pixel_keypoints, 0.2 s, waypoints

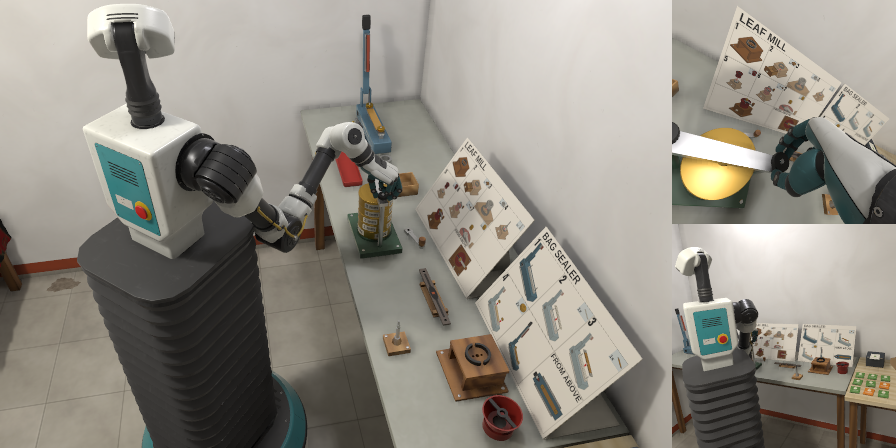R 136 -86 1637, 0 76 65, 99 7 -8, 23, tips 15 27 124, 24 65 125, 6 65 125, -10 40 61, -21 39 54. Base. Camera 1215, 0 -76 -65

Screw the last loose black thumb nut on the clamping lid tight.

R548403501536457496555453504t501493500i500508500m500508500r500500503l500500503 B500500500
